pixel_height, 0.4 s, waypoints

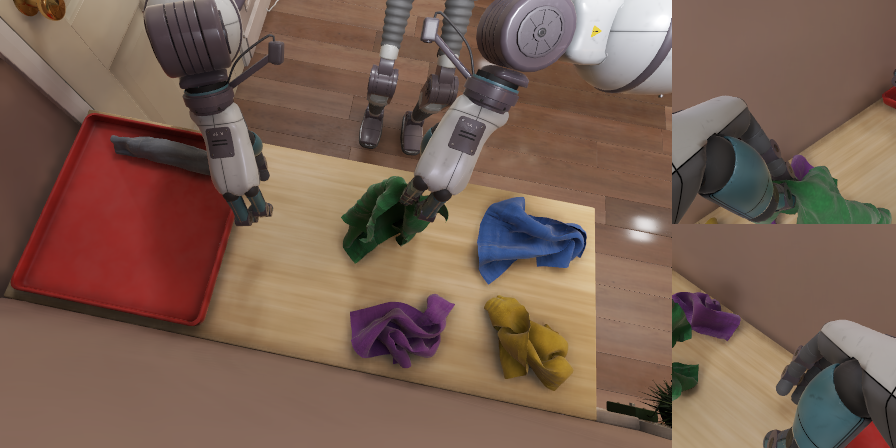R -108 593 239, 15 99 1, 3 0 -100, 42, tips 22 27 153, 30 89 154, 6 89 154. L 136 531 205, -14 98 -13, 32 17 93, 0, tips 19 -49 154, 30 -60 154, 5 -60 154. Base. Camera 765, 3 96 29, 100 -3 0

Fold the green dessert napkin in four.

R266187177499501487499t500500500i500500500m500498500 L415195243500512500500t506463483i498523489m502510494 B500500500
